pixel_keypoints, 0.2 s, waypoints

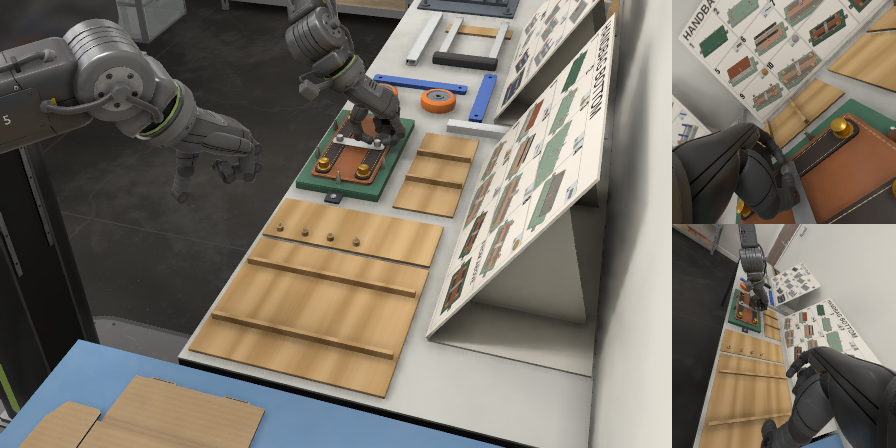R -123 -36 803, 2 79 61, 81 -38 45, 39, tips 13 4 97, 13 74 98, 5 37 63, -8 34 55, -18 33 50. L 68 -128 1211, 5 76 65, -97 -12 21, 6, tips 15 -26 90, 15 -52 91, 6 -37 58, -8 -34 51, -18 -34 46. Base. Camera 663, -2 -79 -61

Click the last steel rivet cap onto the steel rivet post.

R372299500359464499411433501t500499500i501500500m500500500r500500500l500500500 L540276496534373496548375497t500499500i500500500m500500504r500500503l500500502 B500500500
